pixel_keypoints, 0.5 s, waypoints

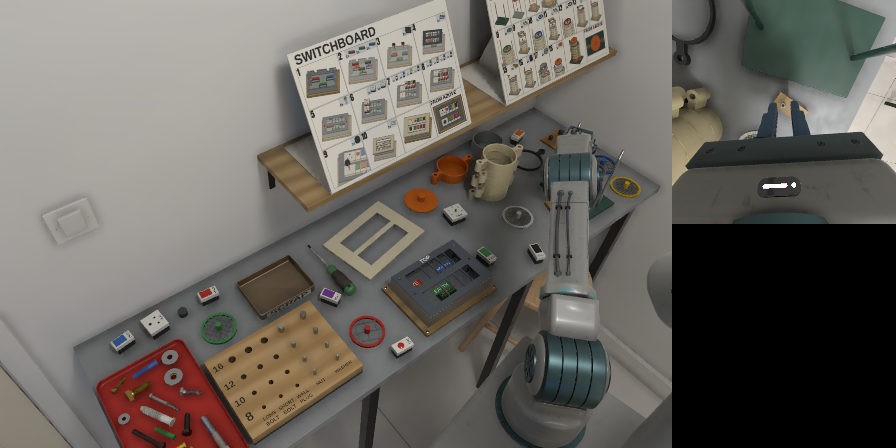R 625 -85 1609, 10 54 84, 83 42 -37, 18. Base. Camera 1182, 0 -68 -74

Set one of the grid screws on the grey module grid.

R725423511709457510722465510 B500500500
